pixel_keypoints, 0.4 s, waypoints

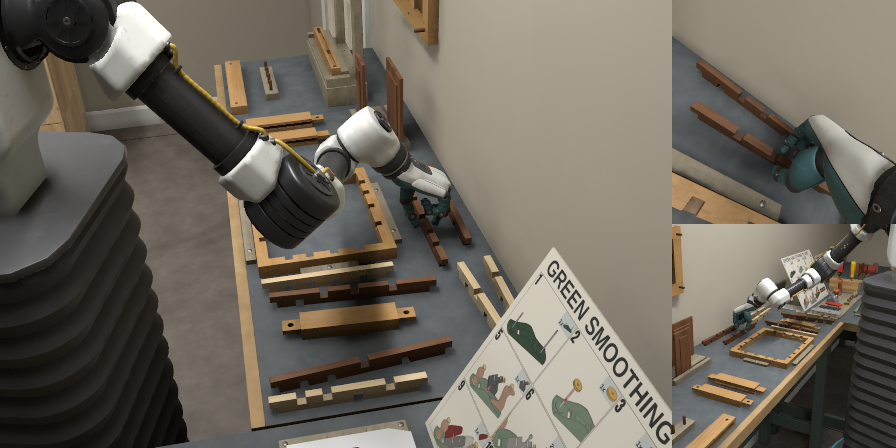R 162 -8 1401, 6 83 55, 99 -14 10, 10, tips 15 29 124, 15 64 125, 6 44 74, -10 40 66, -21 39 60. Base. Camera 797, -5 -83 -55

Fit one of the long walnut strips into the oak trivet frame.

R589405500582494500594491500t500504500i501494500m500500500r500500500l500500500 B500500500
